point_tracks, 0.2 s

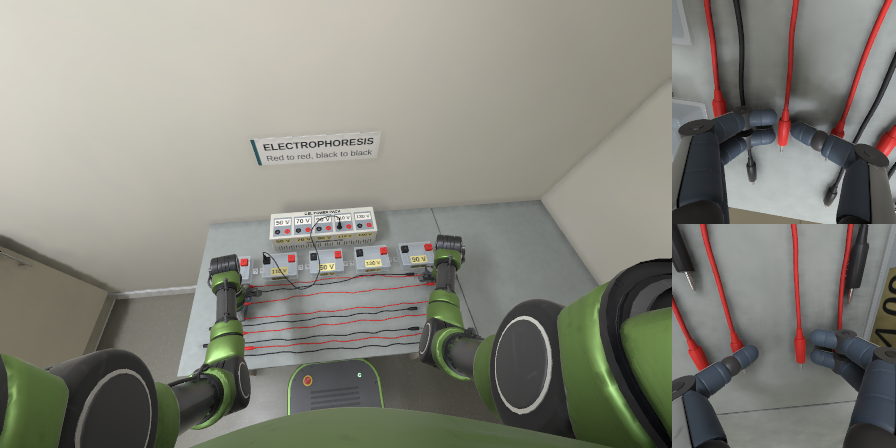R 368 247 970, -1 51 86, -9 -86 51, 52, tips 0 -35 132, 12 34 134, -12 34 133. L -335 301 944, -1 47 88, 11 88 -46, 13, tips 0 15 128, 12 -15 130, -12 -15 130. Base. Camera 1775, 0 -55 -84
0: (442.2, 276.9, 0.867)
1: (433.3, 296.5, 0.952)
2: (427.9, 278.1, 0.988)
3: (0.000, -0.035, 0.132)
4: (0.012, 0.034, 0.134)
5: (-0.012, 0.034, 0.133)
10: (234.6, 296.5, 0.838)
11: (245.4, 307.8, 0.936)
12: (245.9, 298.7, 0.952)
13: (0.000, 0.015, 0.128)
14: (0.012, -0.015, 0.130)
15: (-0.012, -0.015, 0.130)
base: (0.000, 0.000, 0.000)

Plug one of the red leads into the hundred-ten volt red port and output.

0: (441.1, 276.9, 0.873)
1: (431.9, 294.1, 0.961)
2: (428.1, 281.5, 0.988)
3: (0.000, -0.023, 0.129)
4: (0.012, 0.022, 0.131)
5: (-0.012, 0.022, 0.131)
10: (235.7, 296.6, 0.846)
11: (246.2, 308.6, 0.942)
12: (246.6, 299.2, 0.959)
13: (0.000, 0.016, 0.130)
